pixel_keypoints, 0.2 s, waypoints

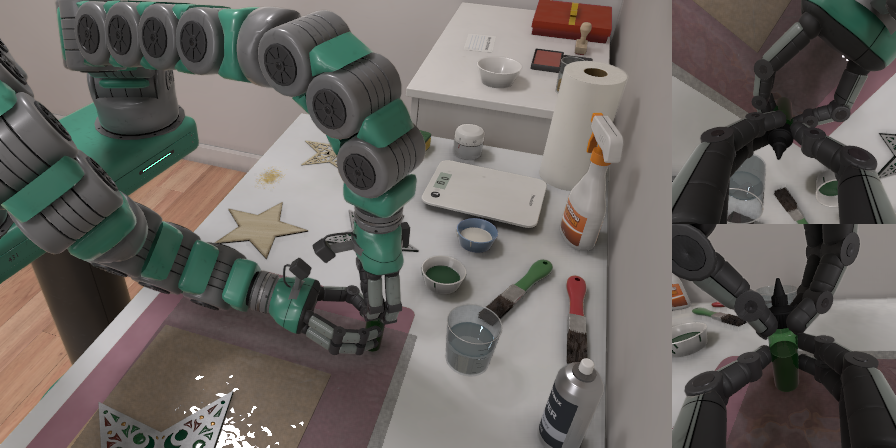R 51 146 858, 95 29 -9, -25 59 -77, 20, tips 0 -18 144, 12 18 147, -12 19 146. L 52 113 832, 0 80 60, -25 -58 77, 10, tips 0 14 144, 12 -6 144, -12 -19 147. Camera 678, 0 -80 -61

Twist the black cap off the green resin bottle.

R455614501536641494532661506t500520491i500481492m500480492 L540519498531613492541625505t500480490i500502500m500530486
